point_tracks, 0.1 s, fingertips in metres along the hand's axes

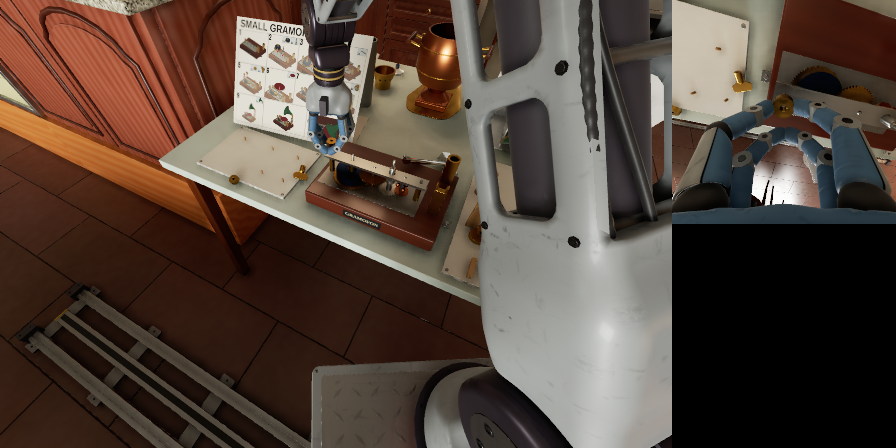R -14 -188 673, -1 62 79, 98 18 -13, 18, tips 18 -17 146, 18 17 146, -18 6 146, -18 -5 146. Base. Head -3 53. Camera 554, 0 -61 -79
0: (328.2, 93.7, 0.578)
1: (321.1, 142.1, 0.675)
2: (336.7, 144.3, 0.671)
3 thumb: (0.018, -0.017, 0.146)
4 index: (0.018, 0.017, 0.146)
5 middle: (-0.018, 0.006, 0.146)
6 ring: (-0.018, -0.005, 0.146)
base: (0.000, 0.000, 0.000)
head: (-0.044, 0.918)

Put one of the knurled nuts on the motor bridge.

0: (328.5, 95.4, 0.583)
1: (324.5, 143.5, 0.679)
2: (334.0, 144.9, 0.676)
3 thumb: (0.018, -0.003, 0.141)
4 index: (0.018, -0.004, 0.138)
5 middle: (-0.018, -0.013, 0.135)
6 ring: (-0.018, 0.015, 0.135)
